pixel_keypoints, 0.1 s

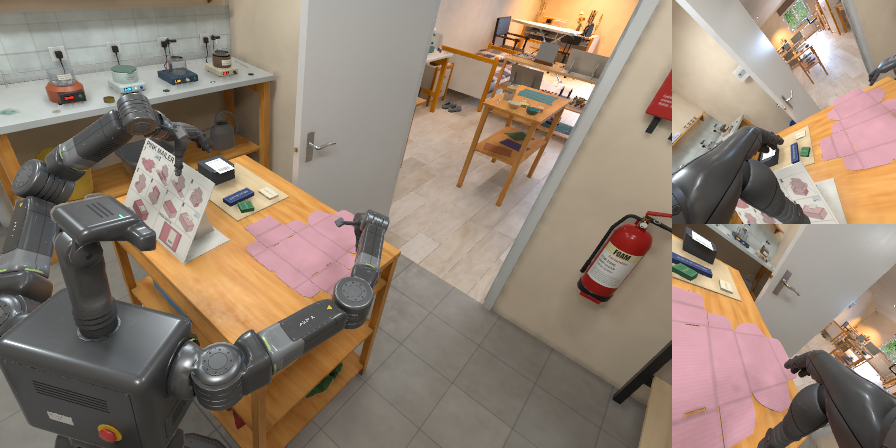R 74 44 1347, -12 65 75, -2 -76 65, 96, tips 15 -12 123, 21 106 124, 4 106 125, -13 107 122, -28 104 102. L -398 -179 1063, -6 66 75, -44 66 -62, 96, tips 15 12 123, 21 -106 124, 4 -106 125, -13 -107 122, -28 -104 102. Base. Camera 1807, 11 -79 -60

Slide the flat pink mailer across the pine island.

R526486504 L368353536364423538387387533 B500500500
